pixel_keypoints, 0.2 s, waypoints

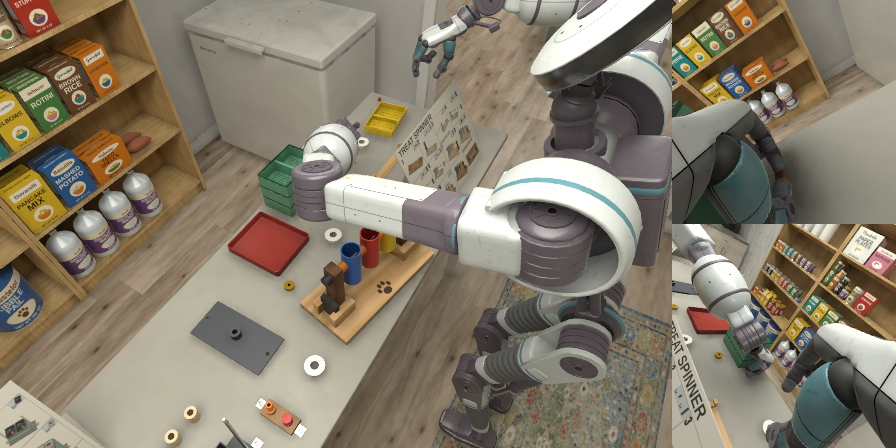R 278 -465 1365, -15 67 73, -98 -2 -18, 26, tips 21 26 153, 22 90 155, 9 54 93. L -69 -193 1604, 1 63 78, 89 34 -29, 0, tips 24 -42 133, 27 -69 135, 9 -55 80. Base. Camera 1907, -6 -65 -76

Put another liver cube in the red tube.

R602215500t500500500i500500500m500500500 L483369479487412479485410478t501494498i501505498m500500500 B500500500
